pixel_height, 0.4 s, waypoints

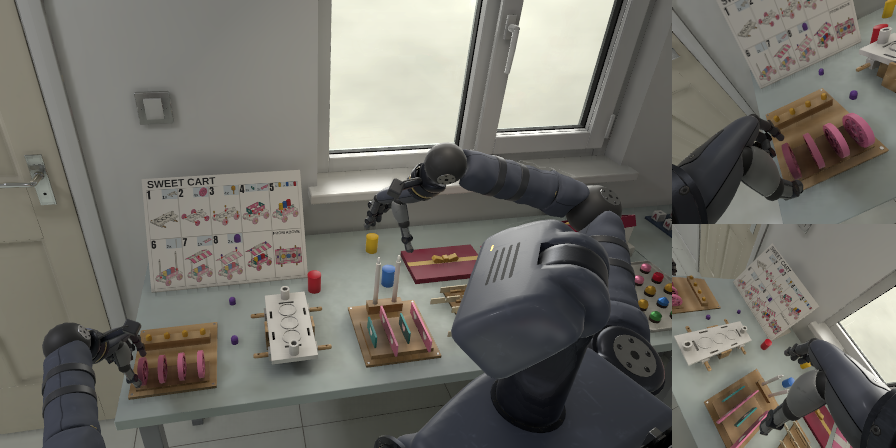R 122 559 863, 0 100 -1, -63 0 78, 96, tips 15 -12 123, 21 106 124, 4 106 125, -13 107 122, -28 104 102. L -396 816 729, 29 96 6, 19 0 -98, 46, tips 15 -5 124, 15 -89 125, 6 -44 74, -10 -40 66, -21 -39 60. Base. Camera 868, 1 53 85, 100 -2 0

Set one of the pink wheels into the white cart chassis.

R395226312501499500500 L140368044500500500501t500500500i500500500m500500499r500500500l500500500 B500500500
